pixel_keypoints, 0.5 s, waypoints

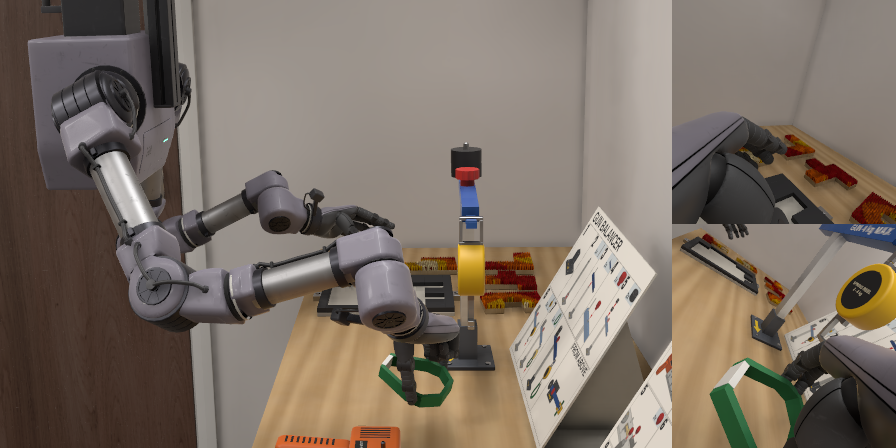R 128 224 1492, 14 90 41, 47 -43 77, 77, tips 14 1 125, 25 94 125, 5 94 125, -12 41 57, -27 39 52. L 86 34 2108, 81 58 -6, -37 43 -83, 96, tips 15 12 123, 26 -105 124, 5 -106 125, -16 -106 122, -40 -102 103. Base. Camera 650, -3 -97 -23

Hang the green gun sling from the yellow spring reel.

R602617484582731511616685492t505546492i498476500m500477497r500502499l500501499 L494473500 B500500500
